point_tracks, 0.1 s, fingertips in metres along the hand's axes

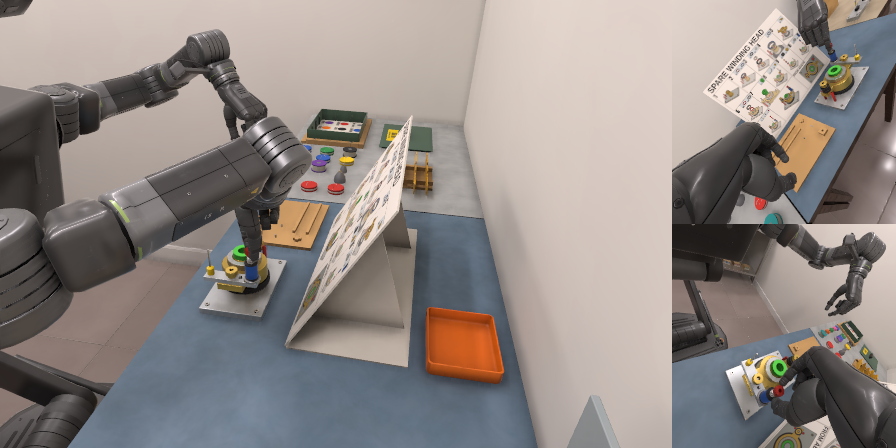R -136 37 737, -4 86 50, -39 -48 79, 9, tips 15 29 124, 15 64 126, 7 43 74, -10 40 66, -22 39 60. L -204 -170 1028, -3 86 51, -81 -32 49, 7, tips 15 -31 124, 15 -63 125, 7 -43 74, -10 -40 66, -21 -39 59. Base. Camera 533, 3 -87 -50
0: (245.5, 177.6, 0.676)
1: (252.1, 251.0, 0.725)
2: (247.8, 241.6, 0.748)
3 thumb: (0.015, 0.029, 0.124)
4 index: (0.015, 0.064, 0.126)
5 middle: (0.007, 0.043, 0.074)
6 ring: (-0.010, 0.040, 0.066)
7 little: (-0.022, 0.039, 0.060)
10: (239.6, 92.6, 0.967)
11: (239.2, 145.3, 1.034)
12: (247.9, 148.1, 1.021)
13 thumb: (0.015, -0.031, 0.124)
14 index: (0.015, -0.063, 0.125)
15 middle: (0.007, -0.043, 0.074)
16 ring: (-0.010, -0.040, 0.066)
17 little: (-0.021, -0.039, 0.059)
base: (0.000, 0.000, 0.000)

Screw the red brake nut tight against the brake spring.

0: (244.3, 177.6, 0.678)
1: (255.6, 249.6, 0.730)
2: (243.2, 243.2, 0.745)
4 index: (0.015, 0.063, 0.125)
5 middle: (0.006, 0.043, 0.074)
7 little: (-0.021, 0.039, 0.059)
10: (239.6, 92.5, 0.967)
11: (239.2, 145.2, 1.034)
12: (248.0, 148.1, 1.021)
14 index: (0.015, -0.064, 0.125)
16 ring: (-0.010, -0.041, 0.065)
